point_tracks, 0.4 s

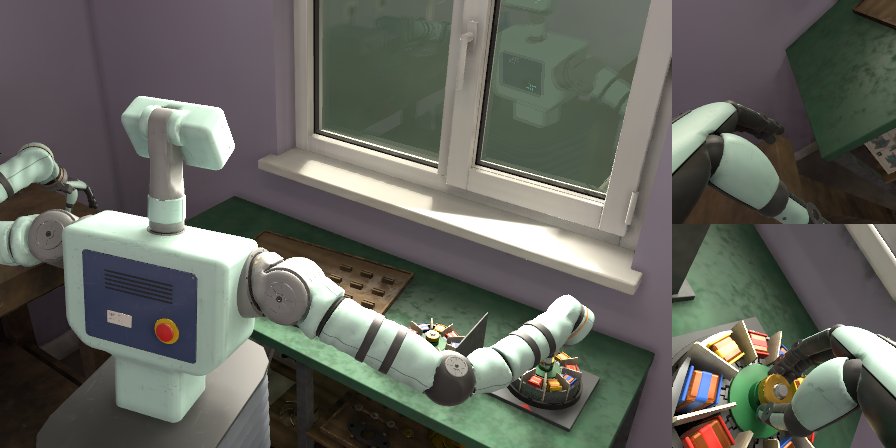R 445 286 1439, -2 88 48, 28 -46 84, 21, tips 12 23 104, 21 55 105, 8 57 105. L -634 -26 1695, -2 87 49, -34 45 -82, 81, tips 13 10 103, 18 -89 104, 3 -90 105. Base. Camera 1782, 1 -87 -49
0: (555.7, 312.3, 1.381)
1: (545.8, 364.8, 1.422)
2: (546.2, 352.7, 1.456)
3: (0.012, 0.023, 0.104)
4: (0.021, 0.055, 0.105)
5: (0.008, 0.057, 0.105)
10: (71.5, 168.3, 1.637)
11: (66.3, 221.5, 1.654)
12: (92.7, 203.7, 1.737)
13: (0.013, 0.010, 0.103)
14: (0.018, -0.089, 0.104)
15: (0.003, -0.090, 0.105)
base: (0.000, 0.000, 0.000)

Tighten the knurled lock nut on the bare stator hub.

0: (555.4, 312.3, 1.380)
1: (542.6, 361.1, 1.431)
2: (549.5, 355.6, 1.447)
3: (0.014, 0.038, 0.099)
4: (0.020, 0.048, 0.103)
5: (0.006, 0.048, 0.102)
10: (71.6, 168.3, 1.638)
11: (66.4, 221.5, 1.654)
12: (92.8, 203.7, 1.737)
